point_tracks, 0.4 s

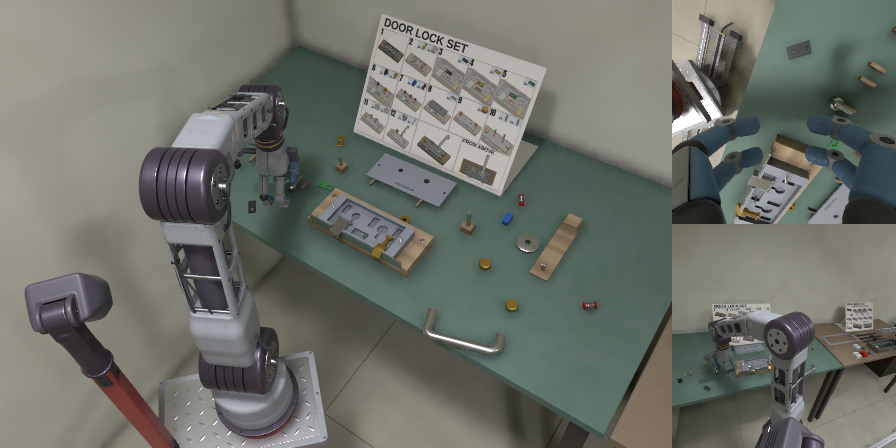R -119 -71 1439, 11 65 76, 18 -76 62, 46, tips 18 -31 131, 18 31 131, -18 30 131, -18 -31 130. Base. Camera 1143, -10 -63 -77
0: (272.0, 152.1, 1.348)
1: (278.3, 202.1, 1.419)
2: (285.0, 180.6, 1.460)
3: (0.018, -0.031, 0.131)
4: (0.018, 0.031, 0.131)
5: (-0.018, 0.030, 0.131)
6: (-0.018, -0.031, 0.130)
base: (0.000, 0.000, 0.000)

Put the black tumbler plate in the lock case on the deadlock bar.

0: (244.0, 152.1, 1.403)
1: (254.6, 199.7, 1.474)
2: (255.1, 179.0, 1.516)
3: (0.018, -0.031, 0.130)
5: (-0.018, 0.031, 0.131)
